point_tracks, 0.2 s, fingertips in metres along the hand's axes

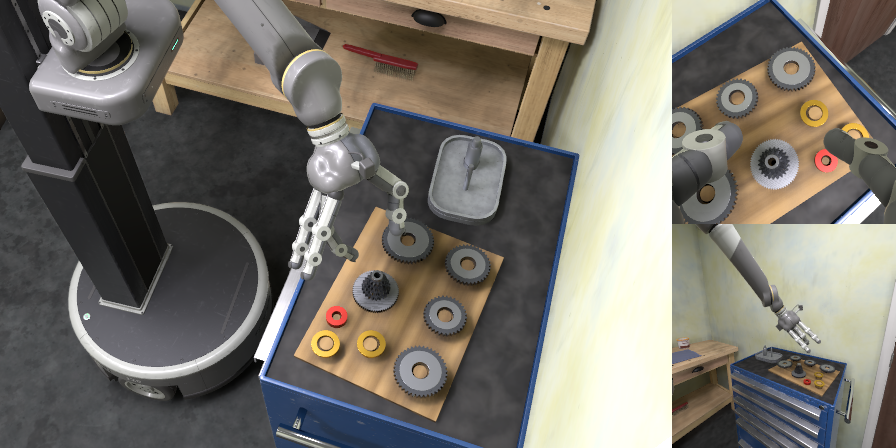R 58 20 1152, 37 86 36, -86 46 -23, 63, tips 0 -45 176, 30 125 157, 0 42 178, -30 125 157. Base. Camera 1210, 0 -54 -84
0: (343.9, 169.3, 1.109)
1: (392.6, 223.6, 1.162)
2: (349.0, 247.7, 1.143)
3 thumb: (0.000, -0.045, 0.176)
4 index: (0.030, 0.125, 0.157)
5 middle: (0.000, 0.042, 0.178)
6 ring: (-0.030, 0.125, 0.157)
base: (0.000, 0.000, 0.000)

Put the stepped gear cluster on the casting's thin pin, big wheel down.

0: (353.3, 165.9, 1.124)
1: (397.5, 222.7, 1.177)
2: (353.8, 243.8, 1.156)
4 index: (0.030, 0.125, 0.156)
5 middle: (0.000, 0.041, 0.178)
6 ring: (-0.030, 0.125, 0.156)
